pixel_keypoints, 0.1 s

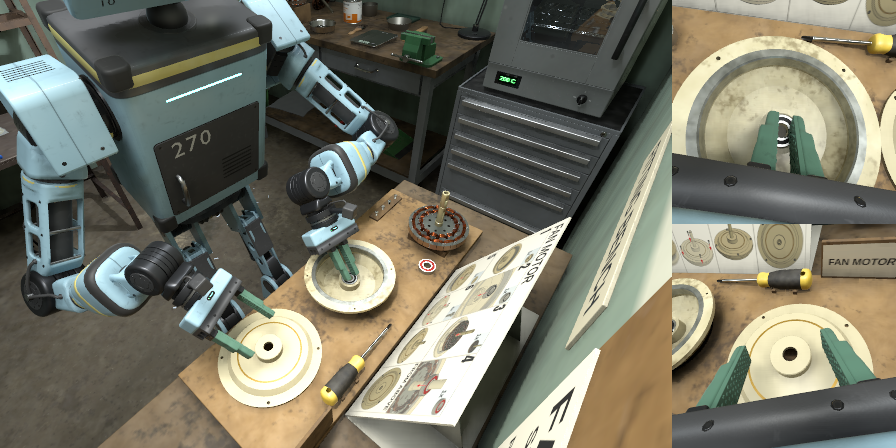R -143 196 665, 79 58 21, -31 67 -68, 73. L 30 106 804, 43 89 17, -76 45 -46, 13. Base. Camera 694, -2 -72 -69

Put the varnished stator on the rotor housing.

R364606500 L489490486501575477523553496
